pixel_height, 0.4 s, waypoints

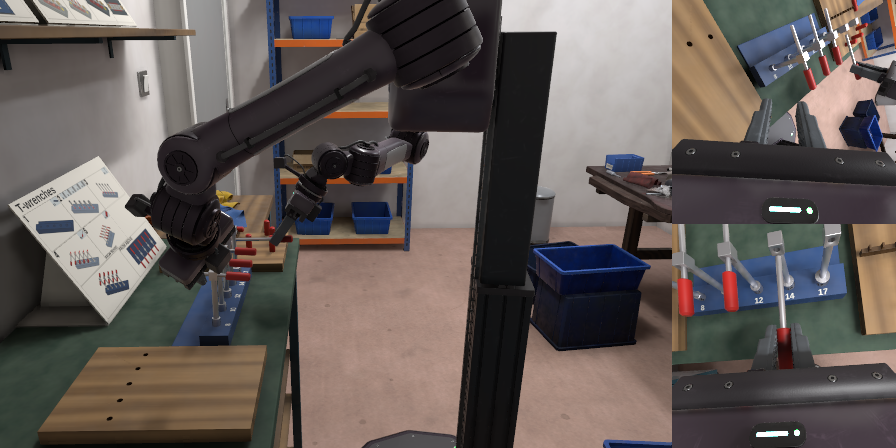R -134 427 1091, -57 82 -10, -1 11 99, 14. L -206 350 763, -11 69 71, 51 -58 64, 27. Base. Camera 568, 0 34 94, 100 1 0

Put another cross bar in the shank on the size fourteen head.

R268237141500500500486 L206268217 B500500500
